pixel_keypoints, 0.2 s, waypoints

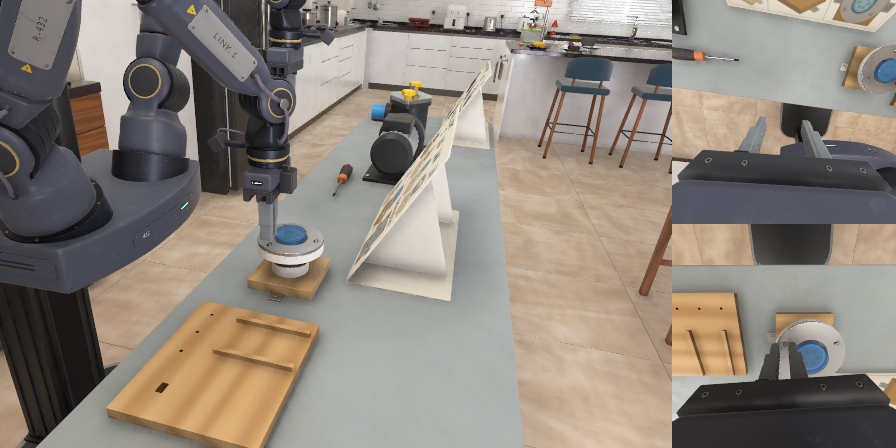R -115 11 825, -5 90 43, 18 -42 89, 13. L -109 -255 1040, -5 90 43, -21 41 -89, 50. Base. Camera 486, 5 -90 -43

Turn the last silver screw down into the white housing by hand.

R432409501434515502430503500 L449235500 B500500500
